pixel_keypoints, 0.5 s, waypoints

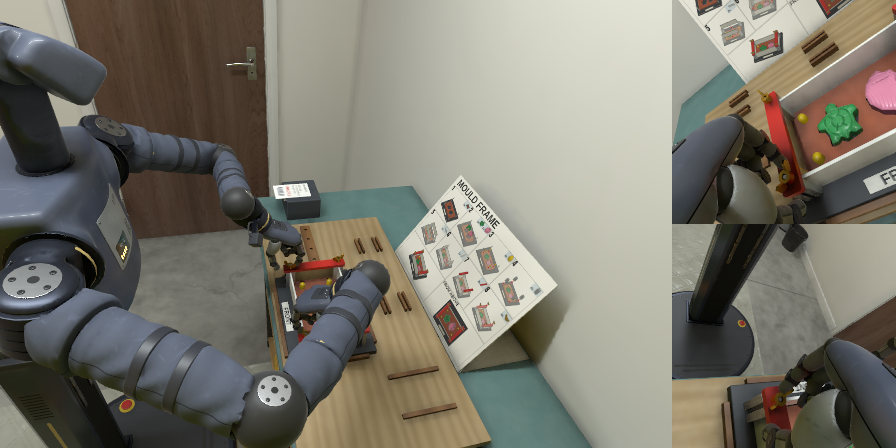R -53 232 898, -7 78 62, -92 -29 27, 19, tips 14 24 124, 15 73 126, 6 44 74, -10 40 65, -22 39 60. L -126 101 1057, -8 78 62, -94 15 -31, 20, tips 15 -24 124, 14 -75 126, 7 -43 74, -10 -40 66, -21 -39 60. Base. Camera 847, 7 -78 -62

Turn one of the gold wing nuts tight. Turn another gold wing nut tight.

R483597512489658514474651509t500500500i499498499m500500499r500500500l501500498 L447508489441566489453561489t500500500i502508499m500500498r500500499l500501499
